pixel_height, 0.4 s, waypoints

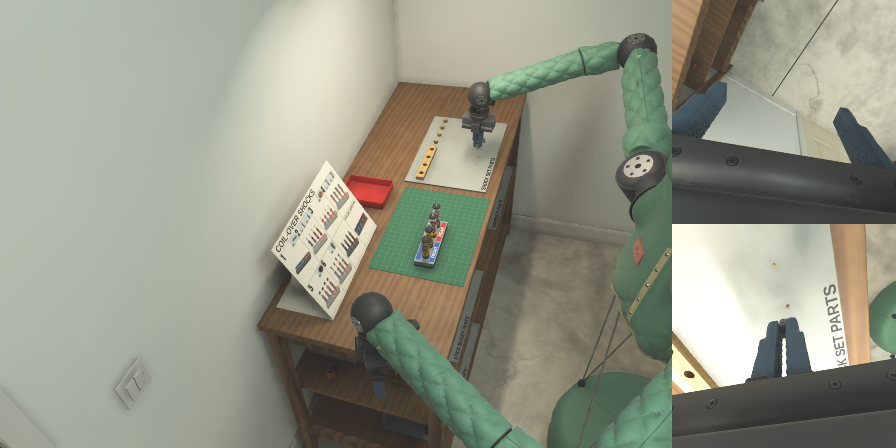R 366 1325 1816, 0 100 0, 89 0 -45, 6. L -46 1165 763, 0 100 0, -3 0 -100, 110. Base. Camera 1395, -8 67 73, 99 12 0

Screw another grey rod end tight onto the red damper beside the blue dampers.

R464159104500528500494 L378369230500500500500 B500500500
